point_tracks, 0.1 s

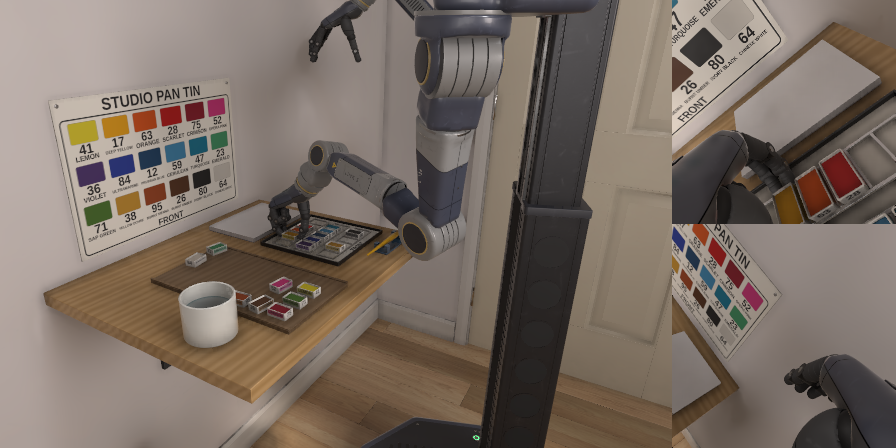R -1 -432 1305, 0 93 37, -98 -6 17, 96, tips 15 -12 123, 21 106 124, 4 106 125, -13 107 122, -28 104 102. L -107 19 1215, -1 92 38, 86 21 -47, 39, tips 14 -19 124, 23 -72 125, 6 -73 125, -10 -43 56, -22 -42 51. Base. Camera 495, 0 -93 -37
0: (334.3, 6.1, 1.260)
1: (356.6, 56.6, 1.295)
2: (312.6, 56.3, 1.315)
3: (0.015, -0.012, 0.123)
4: (0.021, 0.106, 0.124)
5: (0.004, 0.106, 0.125)
6: (-0.013, 0.107, 0.122)
7: (-0.028, 0.104, 0.102)
10: (289.4, 183.6, 1.169)
11: (300.6, 233.6, 1.201)
12: (280.8, 228.4, 1.229)
13: (0.014, -0.019, 0.124)
14: (0.023, -0.072, 0.125)
15: (0.006, -0.073, 0.125)
16: (-0.010, -0.043, 0.056)
17: (-0.022, -0.042, 0.051)
base: (0.000, 0.000, 0.000)

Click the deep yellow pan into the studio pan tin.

0: (334.7, 5.8, 1.259)
1: (357.0, 56.5, 1.294)
2: (313.0, 56.0, 1.314)
10: (289.6, 181.9, 1.167)
11: (301.5, 232.2, 1.198)
12: (280.2, 226.6, 1.228)
13: (0.014, -0.017, 0.124)
14: (0.023, -0.075, 0.125)
15: (0.005, -0.075, 0.124)
16: (-0.011, -0.043, 0.055)
17: (-0.021, -0.041, 0.051)
